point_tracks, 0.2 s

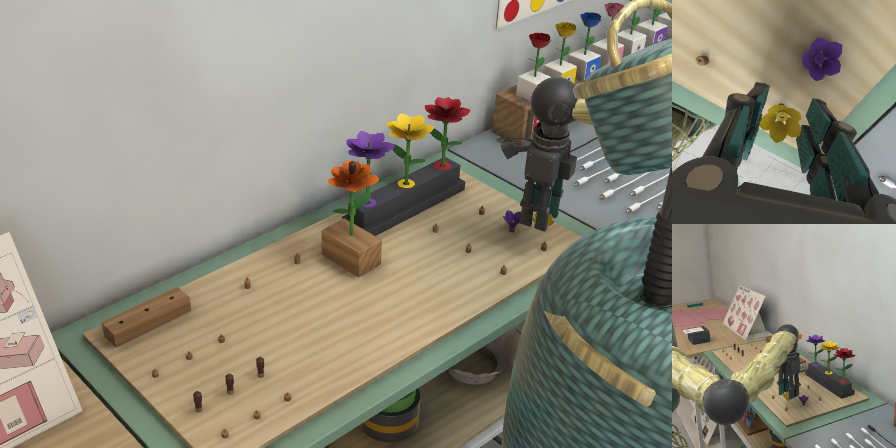R 381 -22 1855, -1 82 57, 54 -48 69, 41. Base. Camera 1126, 0 -82 -57
0: (547.1, 155.9, 1.787)
1: (532.4, 218.9, 1.834)
2: (545.4, 203.7, 1.876)
base: (0.000, 0.000, 0.000)

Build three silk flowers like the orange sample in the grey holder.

0: (532.2, 136.2, 1.783)
1: (517.5, 199.0, 1.832)
2: (531.5, 186.4, 1.869)
